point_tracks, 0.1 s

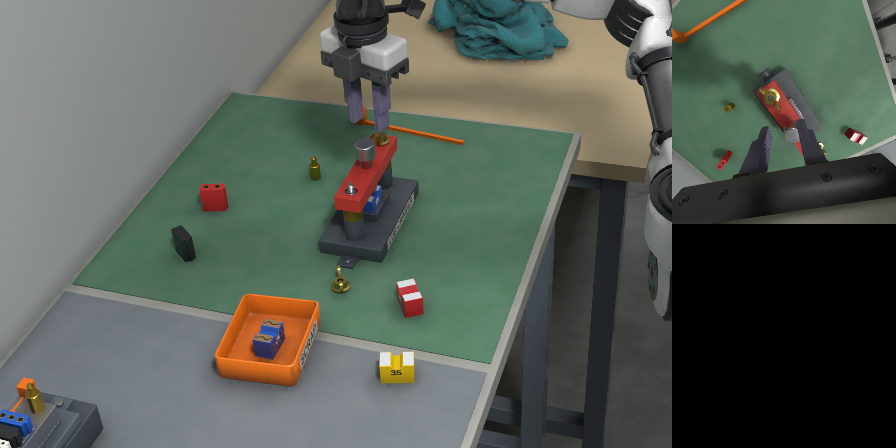R 44 -144 1492, 8 80 59, 76 33 -56, 34. Base. Camera 932, -8 -80 -59
0: (361.5, 34.7, 1.422)
1: (352.2, 110.1, 1.507)
2: (383.5, 121.3, 1.477)
base: (0.000, 0.000, 0.000)

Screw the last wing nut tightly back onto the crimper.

0: (347.1, 53.4, 1.382)
1: (336.4, 131.3, 1.465)
2: (372.1, 140.0, 1.440)
